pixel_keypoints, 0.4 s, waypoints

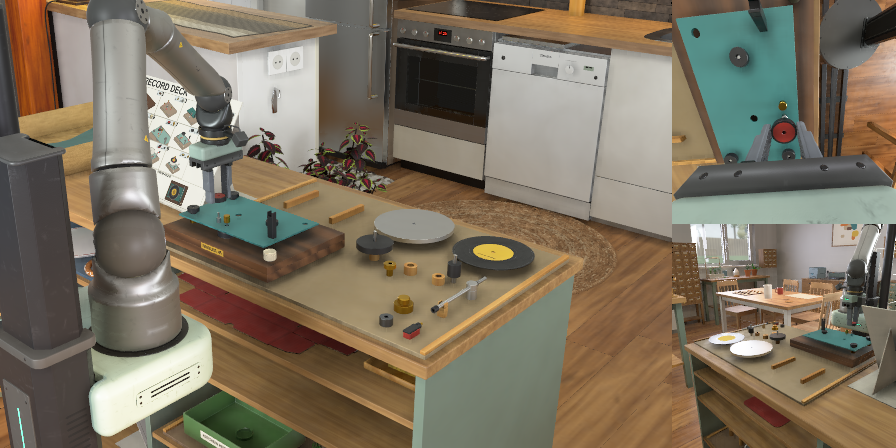R -254 -63 1839, -1 92 38, -66 28 -70, 35. Base. Camera 784, 1 -92 -38

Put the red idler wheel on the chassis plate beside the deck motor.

R380396506391470505375479507 B500501500
